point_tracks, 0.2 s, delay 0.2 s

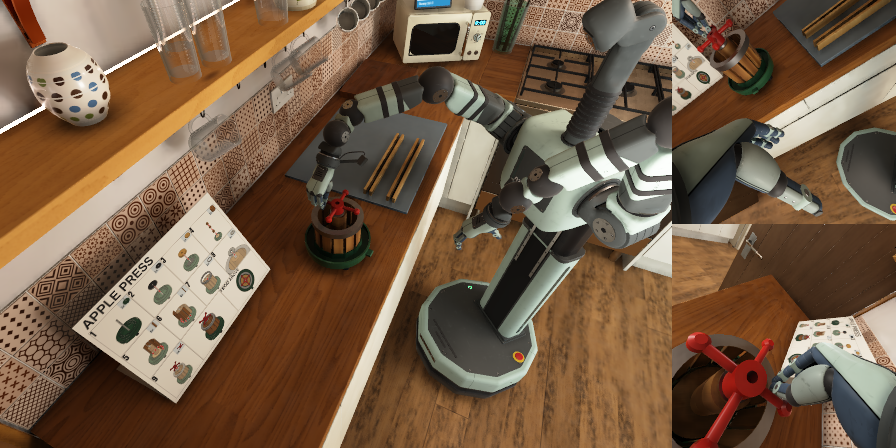R -38 -52 1051, 2 68 73, -54 63 -56, 0, tips 12 36 104, 14 44 105, 6 36 57, -8 34 51. L 382 39 1003, 40 54 74, 91 -13 -40, 81, tips 13 10 103, 18 -89 104, 3 -89 105, -11 -90 102. Base. Camera 941, -1 -66 -75
0: (319.6, 171.1, 0.962)
1: (323.6, 202.3, 1.056)
2: (319.6, 206.5, 1.045)
3: (0.012, 0.036, 0.104)
4: (0.014, 0.044, 0.105)
5: (0.006, 0.036, 0.057)
6: (-0.008, 0.034, 0.051)
10: (471.6, 212.2, 0.914)
11: (497.6, 235.2, 0.983)
12: (457.8, 239.4, 1.023)
13: (0.013, 0.010, 0.103)
14: (0.018, -0.089, 0.104)
15: (0.003, -0.089, 0.105)
16: (-0.011, -0.090, 0.102)
base: (0.000, 0.000, 0.000)

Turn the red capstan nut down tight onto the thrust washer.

0: (320.0, 168.3, 0.970)
1: (324.0, 199.5, 1.064)
2: (320.0, 203.7, 1.053)
3: (0.013, 0.039, 0.102)
4: (0.015, 0.039, 0.104)
10: (471.6, 212.1, 0.915)
11: (497.6, 235.1, 0.984)
12: (457.8, 239.3, 1.023)
